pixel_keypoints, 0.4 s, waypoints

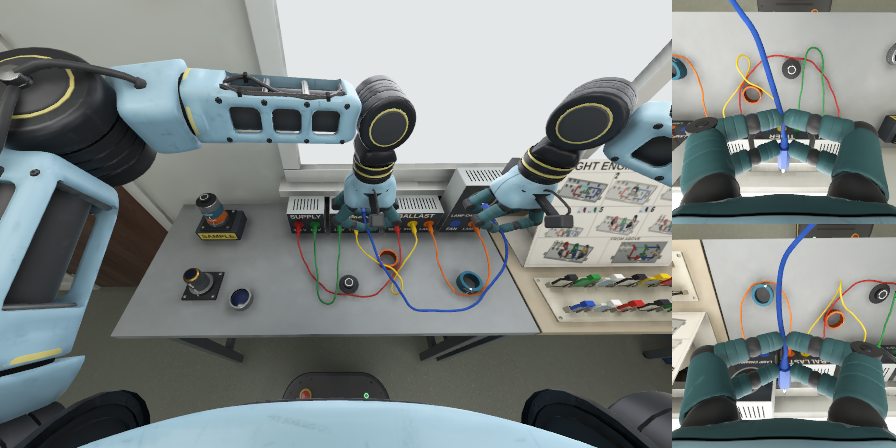R 305 5 443, 0 62 79, -100 1 0, 0, tips 18 -8 109, 19 9 109, -19 13 109, -19 -12 109. L 55 3 445, 0 62 79, -100 0 0, 0, tips 19 7 106, 19 -7 106, -19 -11 107, -19 11 106. Base. Head 0 52. Camera 593, 0 -61 -79

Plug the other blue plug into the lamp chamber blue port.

R693432499655502499648502499t500503498i500495497m500496498r500504498 L534431499519501499532501499t500488490i500518482m500519482r500480482 B501493500 E499500
